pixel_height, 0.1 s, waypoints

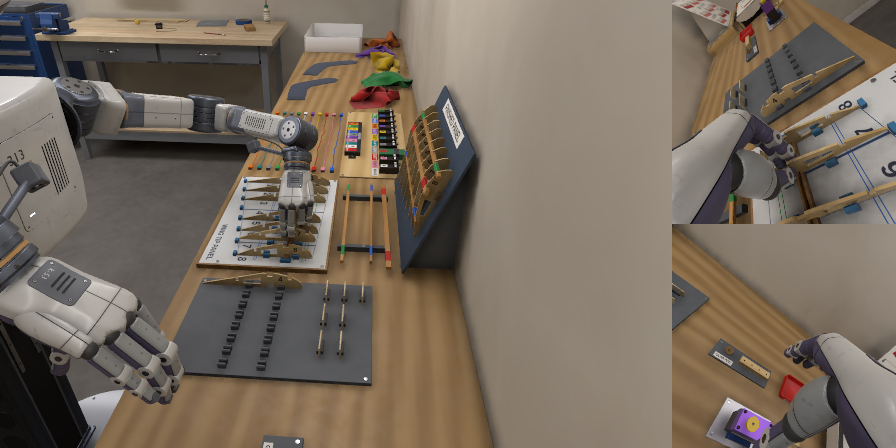R -218 383 327, 0 100 -1, 100 0 -7, 96, tips 15 -12 123, 21 106 124, 4 106 125, -13 107 122, -28 104 102. L -102 603 916, -3 100 -7, 0 7 100, 0, tips 15 -40 124, 24 -52 126, 6 -54 125, -10 -42 56, -22 -42 51. Base. Camera 646, 0 54 84, 100 -1 0

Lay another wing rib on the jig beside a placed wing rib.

R116367263501500500500 L288232036500500500501t502485494i498507497m499505497r500501500l501500500 B500501500
